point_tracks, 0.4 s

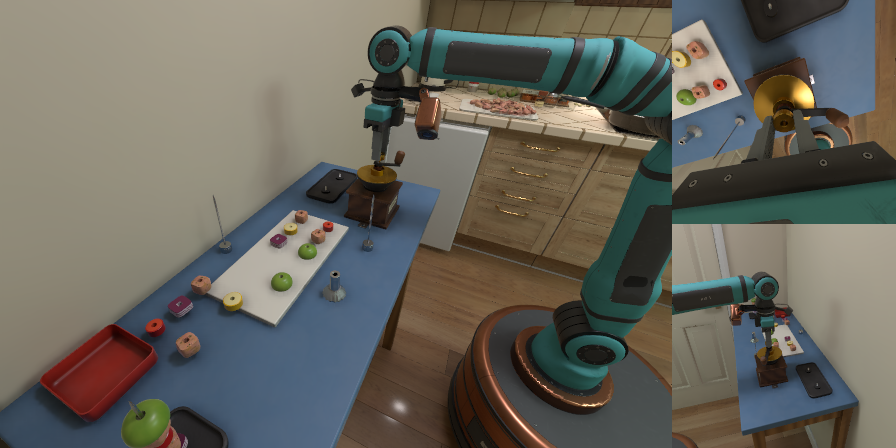R 108 -177 753, -3 81 59, 53 -49 69, 27. Camera 475, 3 -81 -59
0: (384.2, 101.7, 0.683)
1: (374.3, 155.1, 0.737)
2: (382.4, 149.0, 0.769)

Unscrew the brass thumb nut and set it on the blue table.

0: (394.4, 99.3, 0.651)
1: (385.2, 153.3, 0.714)
2: (389.5, 150.8, 0.727)
